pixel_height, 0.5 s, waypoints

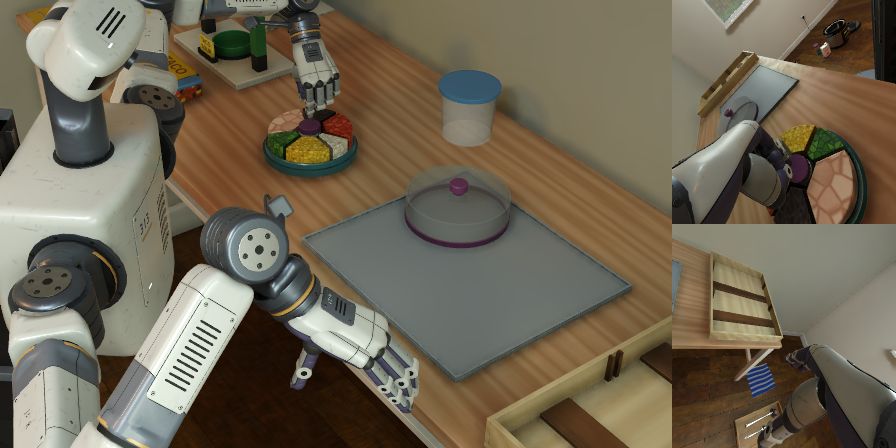R 11 823 825, 0 100 0, 100 0 -10, 96, tips 15 -12 123, 21 106 124, 4 106 125, -13 107 122, -28 104 102. L -60 1062 1820, 0 100 0, -34 0 94, 0, tips 24 -47 82, 17 -52 126, 6 -43 75, -10 -40 71, -23 -39 62. Base. Camera 1156, 0 59 81, 100 1 0

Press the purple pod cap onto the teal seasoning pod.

L309119075t497503498i500504499m500500500r500500496l500500499 B500500500
